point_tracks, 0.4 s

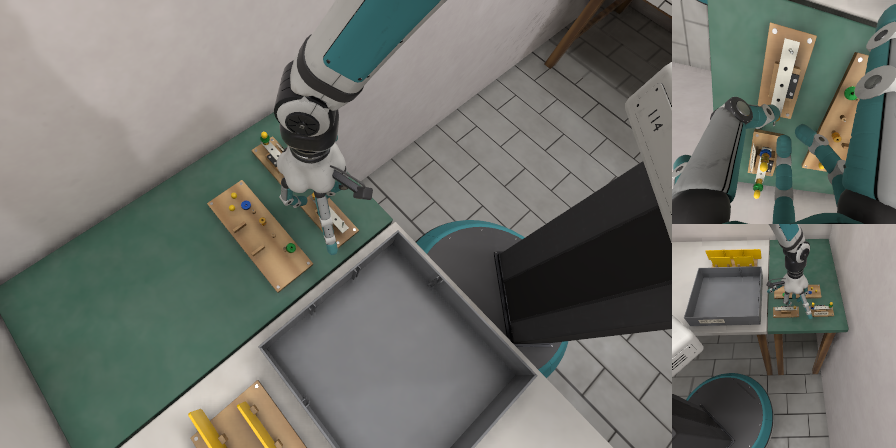R -42 -57 671, -4 37 93, -100 -2 -3, 27, tips 0 -21 146, 111 -36 131, 13 17 147, -13 17 147, -112 -36 130. Camera 1458, 4 -37 -93
0: (310.0, 156.7, 0.559)
1: (324.6, 192.2, 0.672)
2: (299.0, 191.7, 0.670)
3: (0.000, -0.021, 0.146)
4: (0.111, -0.036, 0.131)
5: (0.013, 0.017, 0.147)
6: (-0.013, 0.017, 0.147)
7: (-0.112, -0.036, 0.130)

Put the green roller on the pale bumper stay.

0: (288.7, 183.5, 0.510)
1: (306.1, 223.2, 0.618)
2: (282.9, 209.9, 0.625)
4: (0.112, -0.037, 0.129)
5: (0.013, 0.018, 0.147)
6: (-0.012, 0.018, 0.147)
